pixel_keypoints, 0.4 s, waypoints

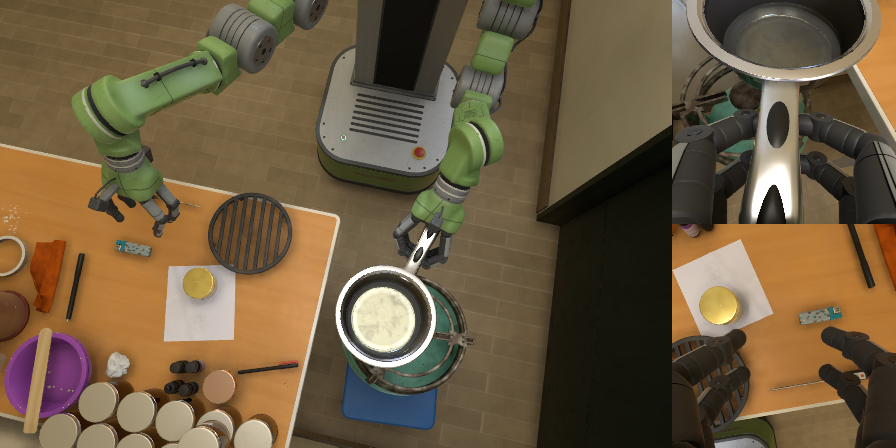R -354 -14 867, -13 59 80, -93 -35 10, 62, tips 18 -39 147, 18 39 147, -18 40 147, -18 -40 147. L 150 68 916, -34 80 50, -88 -45 14, 0, tips 18 3 130, 18 -6 130, -18 -5 131, -18 5 131. Camera 1691, -1 -25 -97

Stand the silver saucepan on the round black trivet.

R291417496324495497285472497t500500500i500500500m500500500r500500500 L561438517530510515538517514t500477476i500536460m500537458r500463458
